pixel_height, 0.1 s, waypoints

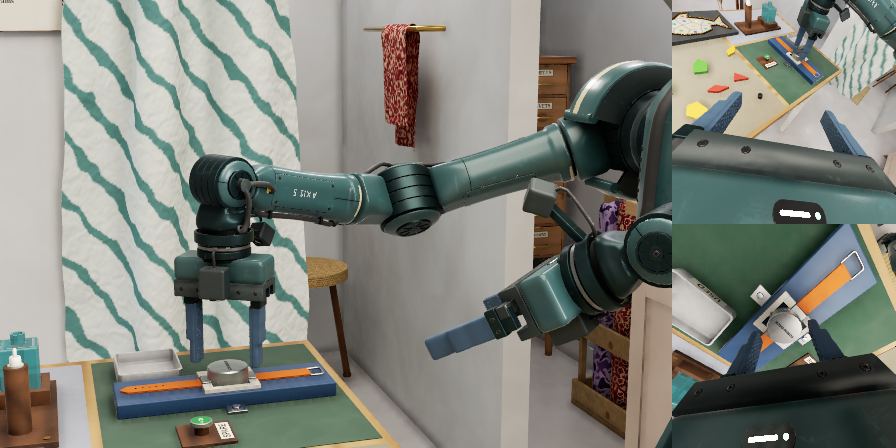R -135 379 1155, -1 100 -1, 97 1 -25, 64. L 125 272 913, -71 48 52, 56 -8 83, 110. Base. Camera 433, 0 19 98, 100 1 0

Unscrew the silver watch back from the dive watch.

R225359046499499500500 L470323161 B500500500
